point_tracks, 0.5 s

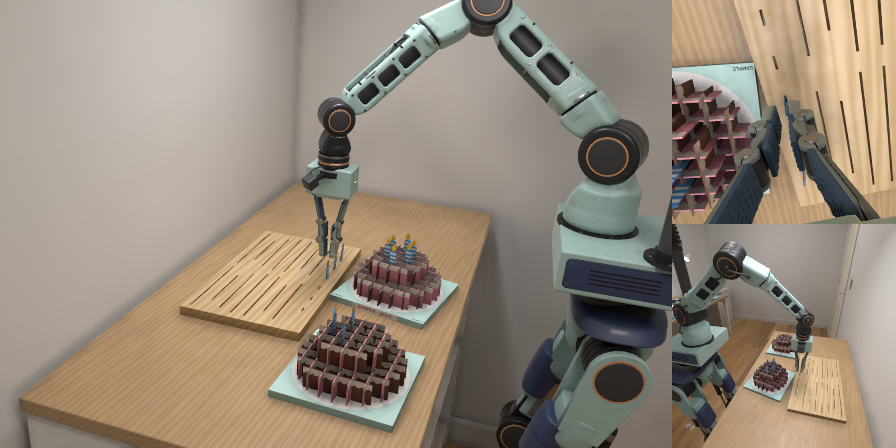R -16 48 1402, -6 92 38, -95 -17 27, 10. Base. Camera 669, 6 -92 -37
0: (330.7, 192.6, 1.357)
1: (334.3, 247.1, 1.398)
2: (320.9, 244.6, 1.406)
base: (0.000, 0.000, 0.000)

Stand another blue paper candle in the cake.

0: (330.4, 195.8, 1.359)
1: (333.8, 250.1, 1.401)
2: (320.5, 247.5, 1.408)
